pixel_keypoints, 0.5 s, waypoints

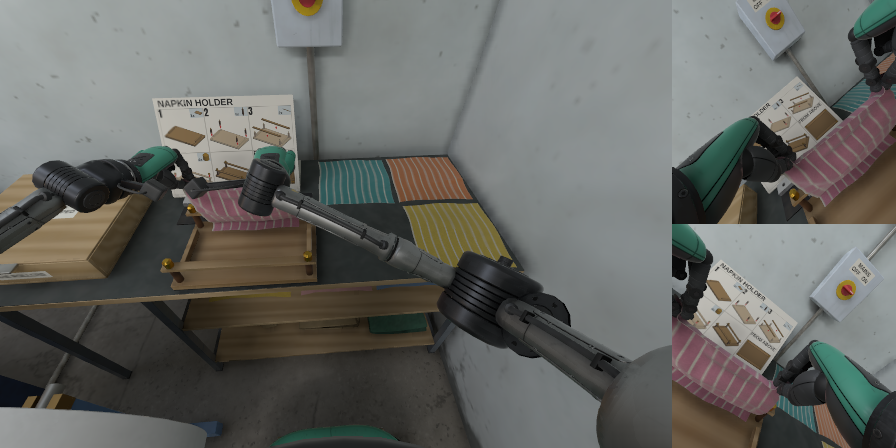R -138 -90 591, -5 30 95, -10 -95 29, 0, tips 11 42 124, 21 47 125, 4 52 127, -10 43 56, -22 42 51. L -324 -91 593, 9 30 95, -16 95 -29, 0, tips 15 -43 124, 25 -48 125, 6 -49 126, -10 -43 56, -22 -42 51. Base. Head -4 44. Camera 593, 0 -69 -73

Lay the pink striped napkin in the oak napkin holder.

R432464545441516516440501526t506524490i498489496m501486493r500500500l500500500 L322477516354525496357513502t503479490i495511495m499513493r499500501l500500501 B500500500
